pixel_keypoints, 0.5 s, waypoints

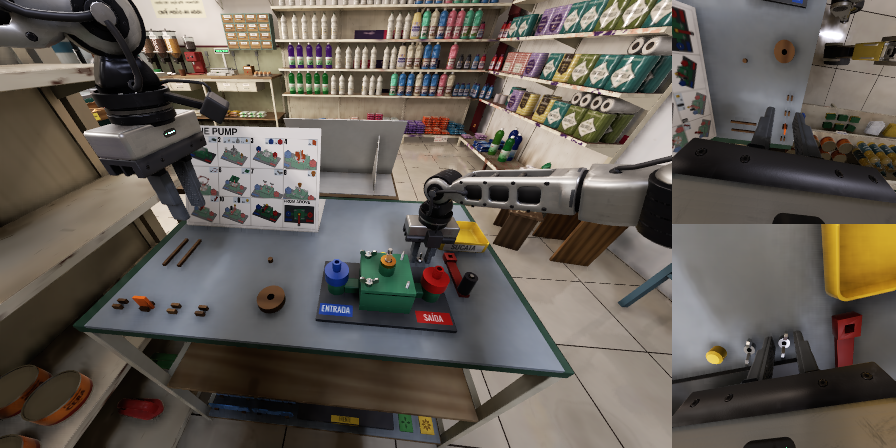R 221 89 588, 0 79 61, 100 5 -7, 27. L -223 -29 338, 0 78 62, -17 61 -77, 26. Base. Head -3 38. Camera 454, 0 -79 -62

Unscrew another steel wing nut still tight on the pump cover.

R598481469576538473595540473 L311343501 B500500500 E500500
